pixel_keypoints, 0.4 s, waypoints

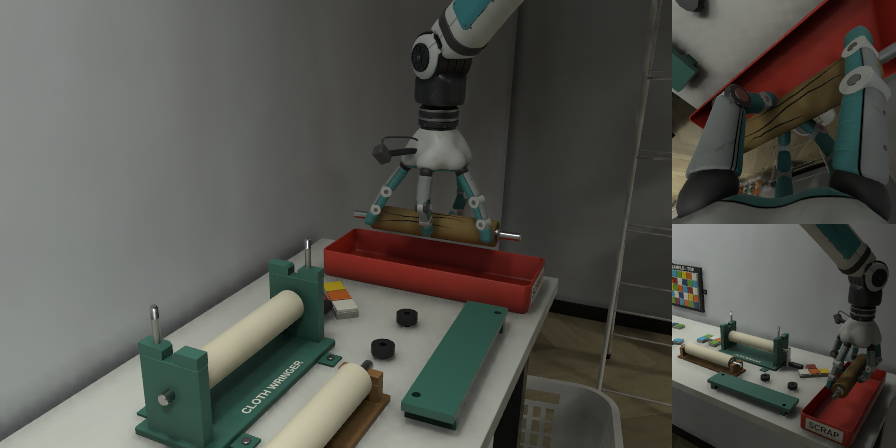R 153 -3 999, 0 95 31, 45 -28 85, 39, tips 0 -28 147, 94 -31 143, 16 22 146, -16 22 146, -90 -30 144. Camera 409, 0 -95 -32

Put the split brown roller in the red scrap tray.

R598434517591550523599537510t500522489i500500500m494482491r505482491l501501500
